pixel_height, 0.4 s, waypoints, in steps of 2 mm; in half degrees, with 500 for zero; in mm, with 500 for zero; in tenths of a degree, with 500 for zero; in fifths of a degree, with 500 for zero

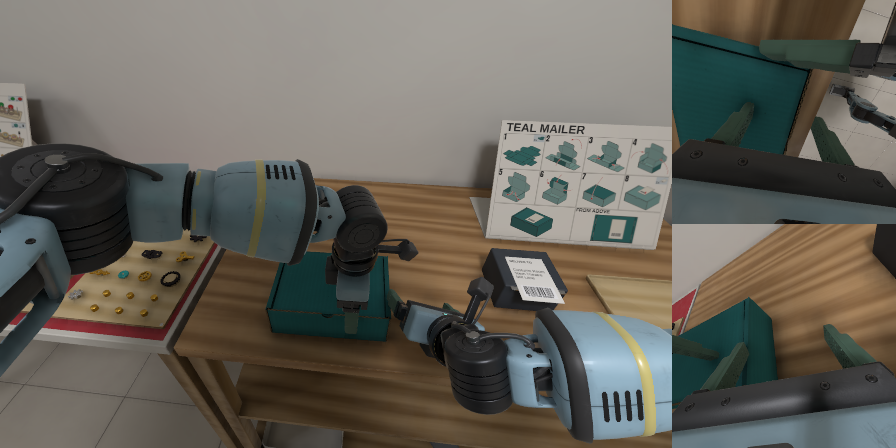R 156 486 349, -7 54 84, 96 27 -9, 100. L 30 476 337, 1 100 3, -9 3 -100, 77. Base. Head 6 40. Camera 1365, 0 64 77, 100 0 0

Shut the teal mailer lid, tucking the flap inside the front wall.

R427292456497489478490 L338291458499498500493 B500500500
